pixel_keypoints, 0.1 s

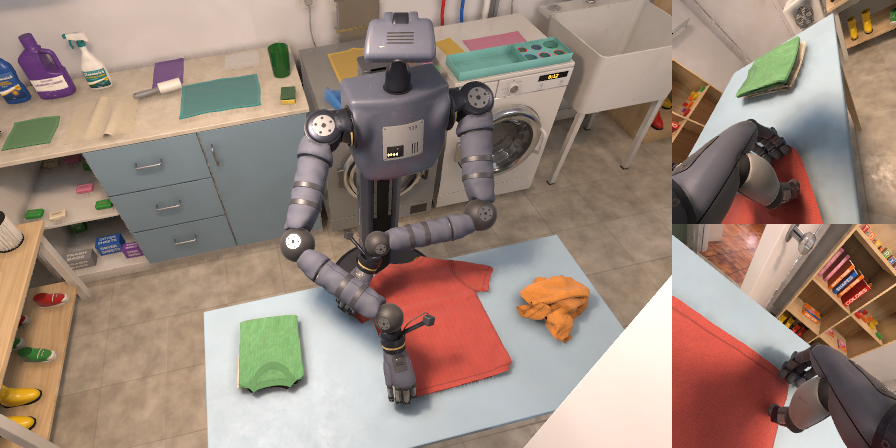R 183 436 1229, 6 65 75, 22 73 -65, 37, tips 15 21 124, 21 73 125, 4 73 125, -13 74 122, -28 76 109. L 46 234 1415, 6 66 75, 71 -55 43, 37, tips 15 -21 124, 21 -73 125, 4 -73 125, -13 -74 122, -28 -76 109. Base. Camera 1237, -6 -66 -75

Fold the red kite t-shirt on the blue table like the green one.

R569713502563728500569754504t500500500i500499500m500500500r500499500l501500500 L512580501521602503506622500t500500500i500500500m500501500r500501500l500501500 B500500500
